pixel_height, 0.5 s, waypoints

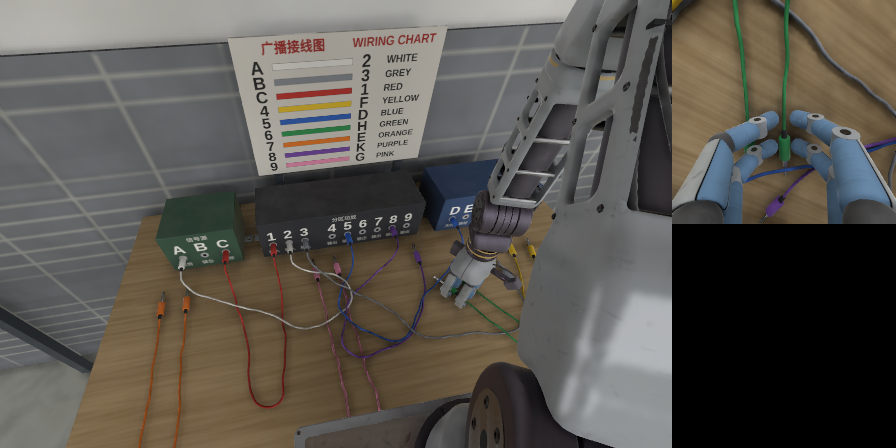R 285 623 369, 0 100 -3, -73 -2 -68, 11, tips 18 -13 146, 18 15 146, -18 16 146, -18 -15 145. Base. Head -10 47. Camera 637, 0 73 69, 100 0 0

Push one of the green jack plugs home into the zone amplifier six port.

R457292010500500500489t500507501i500492500m500502501r500496501 B500500500
